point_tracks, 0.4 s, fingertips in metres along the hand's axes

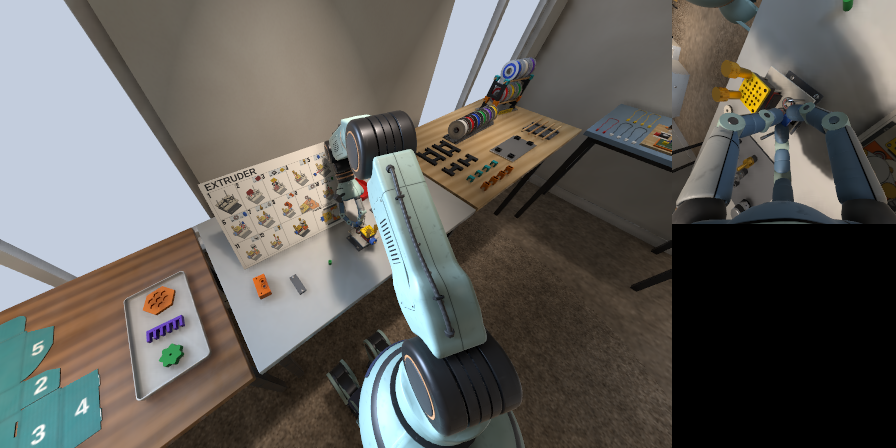R 76 -8 790, 28 92 28, -51 -10 85, 9, tips 0 -10 144, 13 5 145, -13 4 145. Base. Head -36 51. Camera 1463, 0 -63 -78
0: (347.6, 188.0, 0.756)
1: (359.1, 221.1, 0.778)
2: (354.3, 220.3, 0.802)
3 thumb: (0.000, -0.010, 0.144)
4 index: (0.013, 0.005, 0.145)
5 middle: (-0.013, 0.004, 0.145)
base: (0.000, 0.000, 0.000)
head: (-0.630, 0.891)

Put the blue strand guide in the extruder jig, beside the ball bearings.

0: (347.6, 188.9, 0.760)
1: (358.2, 221.6, 0.786)
2: (354.9, 221.0, 0.803)
4 index: (0.006, 0.003, 0.142)
5 middle: (-0.006, 0.003, 0.142)
head: (-0.628, 0.891)
